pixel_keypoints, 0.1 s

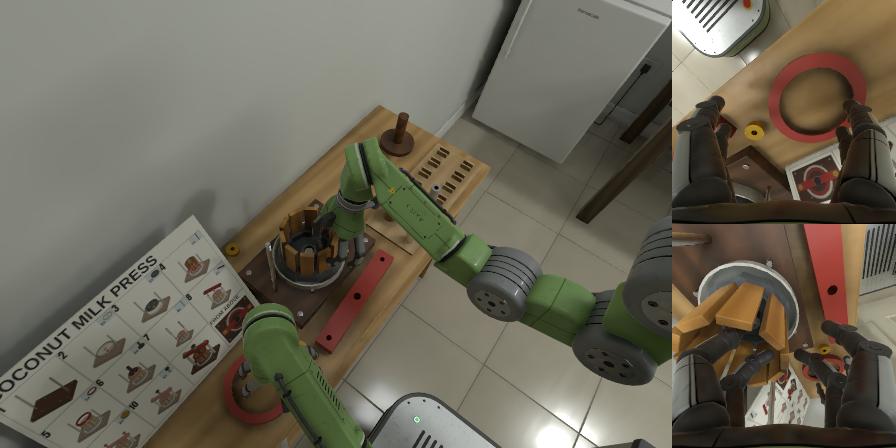R -10 55 900, -25 63 73, 56 71 -42, 82, tips 18 -49 146, 18 49 146, -18 20 146, -18 -20 146. L -111 301 828, -5 54 84, -96 21 -19, 126, tips 18 74 147, 18 -74 146, -18 -74 147, -18 74 146. Base. Camera 928, 5 -54 -84

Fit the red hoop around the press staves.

R509479490483510490507559492t500504500i500496500m500509500r500491500 Lt500500500i500500500m500500499r500500500 B500500500
